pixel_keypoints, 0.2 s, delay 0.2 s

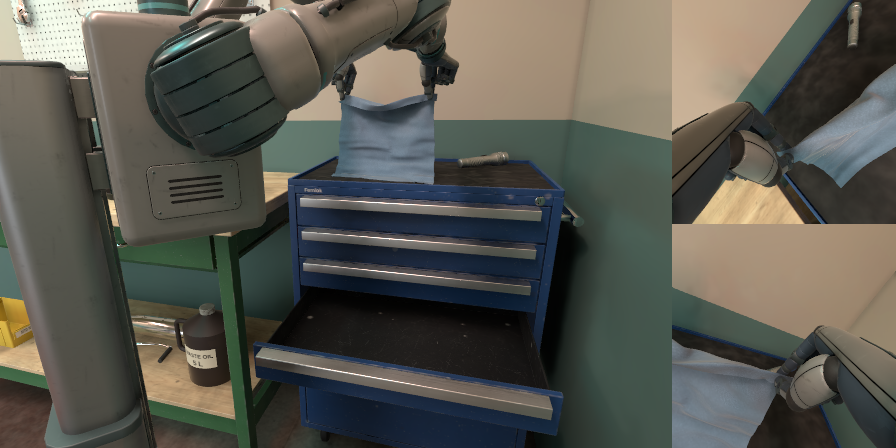R 241 -329 1006, 5 75 66, 58 -56 59, 0, tips 15 46 119, 17 59 122, 7 33 70, -8 29 64, -17 31 57. L 21 -370 1144, -11 99 10, -53 3 -85, 0, tips 14 -45 120, 17 -58 122, 7 -33 70, -8 -29 64, -17 -31 56. Camera 606, -2 -95 -30

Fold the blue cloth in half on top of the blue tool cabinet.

R596199456587281452589278454t504521489i505471487m500500500r500500499l501500501 L507222449493283441496288442t505476487i504529487m500500499r500500499l501500500
